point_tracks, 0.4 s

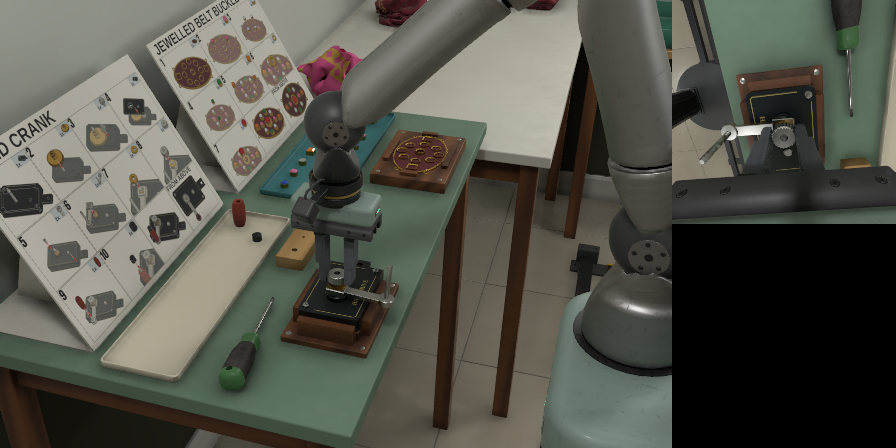R 2 66 1135, 1 86 52, -94 -17 30, 25. Camera 729, -1 -86 -52
0: (335.1, 194.6, 1.073)
1: (351.8, 274.2, 1.129)
2: (320.8, 268.2, 1.142)

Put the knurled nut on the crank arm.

0: (335.1, 195.3, 1.074)
1: (338.2, 275.9, 1.127)
2: (334.3, 267.7, 1.144)
